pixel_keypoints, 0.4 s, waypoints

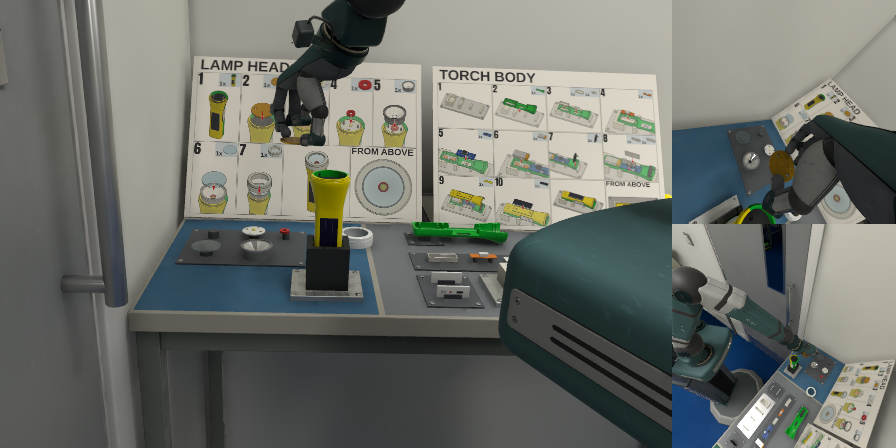R -54 -106 813, -11 95 31, -56 -31 77, 22, tips 17 21 106, 17 72 107, 6 44 69. Camera 372, 4 -94 -34

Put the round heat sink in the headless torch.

R500263460499411462483401460t500501500i500499500m500500500
